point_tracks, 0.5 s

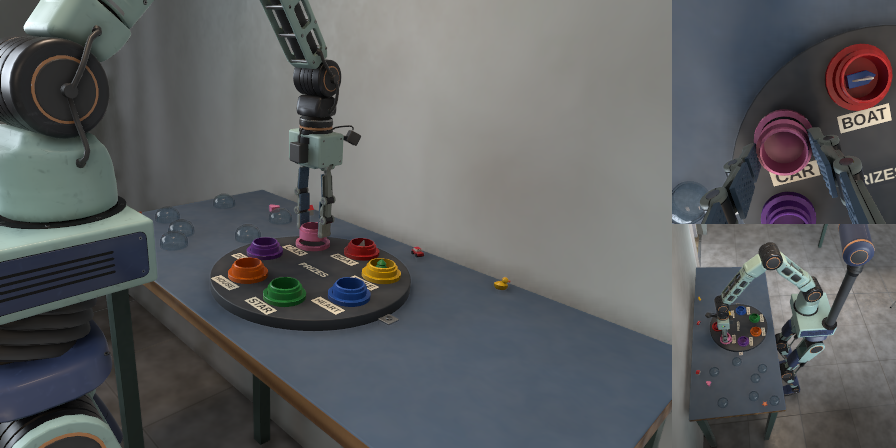R -45 -4 1054, -4 94 34, 67 27 -69, 52. Base. Camera 412, 4 -94 -33
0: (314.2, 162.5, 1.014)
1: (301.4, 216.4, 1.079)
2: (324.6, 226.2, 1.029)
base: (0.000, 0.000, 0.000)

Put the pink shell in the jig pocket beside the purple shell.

0: (314.0, 170.5, 1.018)
1: (299.6, 223.0, 1.087)
2: (326.2, 234.6, 1.030)
